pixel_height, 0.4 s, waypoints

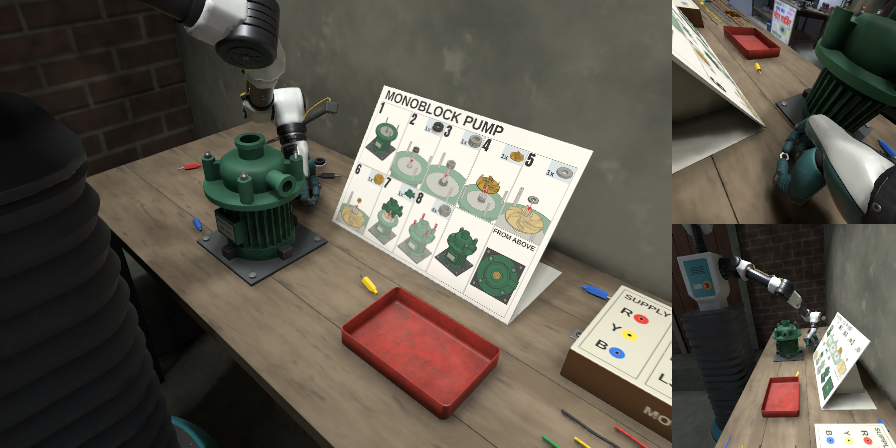R -51 574 924, 35 94 -4, -22 4 -98, 2, tips 18 34 106, 18 58 108, 6 44 64, -10 41 57, -21 40 52. Base. Camera 592, -1 57 82, 100 1 0

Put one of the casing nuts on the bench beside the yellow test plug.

R294175059500526502498t500502499i501497498m500501501r499501500l500500500 B500500500
